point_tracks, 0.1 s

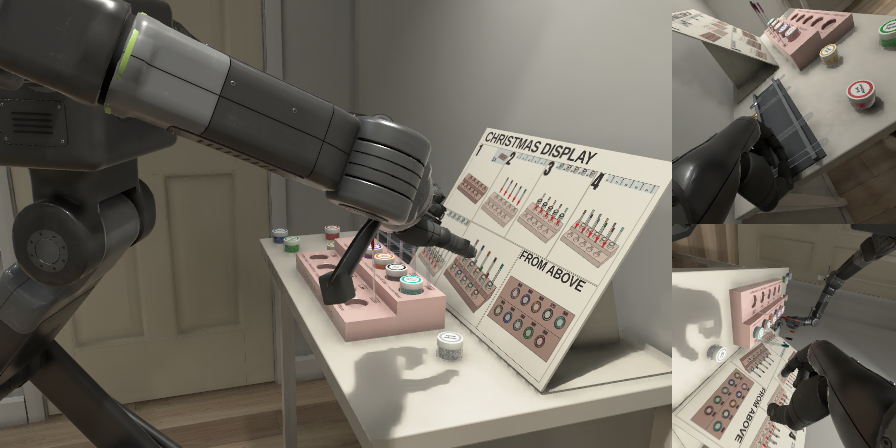R 127 21 641, 77 38 52, -47 -23 85, 25, tips 15 19 125, 15 75 126, 6 43 74, -10 40 66, -21 39 59. L 121 -9 1328, 1 97 26, -27 -25 93, 0, tips 17 -40 106, 19 -51 108, 7 -43 69, -10 -41 61, -21 -40 55. Base. Camera 367, 0 -96 -26
0: (369.4, 199.6, 0.579)
1: (460.4, 247.0, 0.622)
2: (434.8, 236.8, 0.661)
3: (0.015, 0.019, 0.125)
4: (0.015, 0.075, 0.126)
5: (0.006, 0.043, 0.074)
6: (-0.010, 0.040, 0.066)
7: (-0.021, 0.039, 0.059)
10: (387.4, 168.7, 1.297)
11: (385.1, 218.3, 1.337)
12: (388.1, 220.4, 1.319)
13: (0.017, -0.040, 0.106)
14: (0.019, -0.051, 0.108)
15: (0.007, -0.043, 0.069)
16: (-0.010, -0.041, 0.061)
17: (-0.021, -0.040, 0.055)
base: (0.000, 0.000, 0.000)

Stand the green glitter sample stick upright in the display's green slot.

0: (369.6, 199.7, 0.579)
1: (460.5, 247.0, 0.622)
2: (434.9, 236.7, 0.661)
5: (0.006, 0.044, 0.075)
10: (387.3, 171.0, 1.297)
11: (385.0, 220.5, 1.338)
12: (387.9, 222.6, 1.319)
13: (0.017, -0.042, 0.105)
14: (0.019, -0.049, 0.107)
16: (-0.011, -0.041, 0.061)
